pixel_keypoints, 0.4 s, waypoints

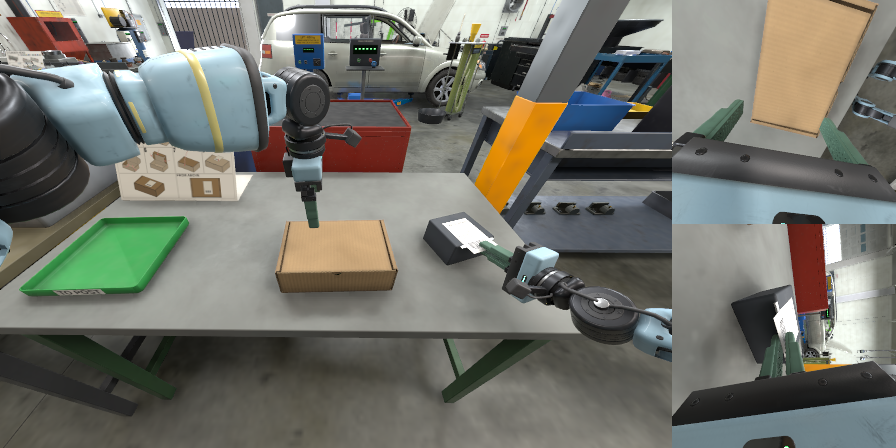R 356 58 532, -31 -42 86, -8 -89 -46, 6. L -46 -45 485, 4 71 71, 4 71 -71, 107. Base. Head 0 41. Camera 474, 0 -75 -66

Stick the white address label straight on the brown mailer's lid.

R702583500646541497649530503 L465369502472480504476426502 B500500500
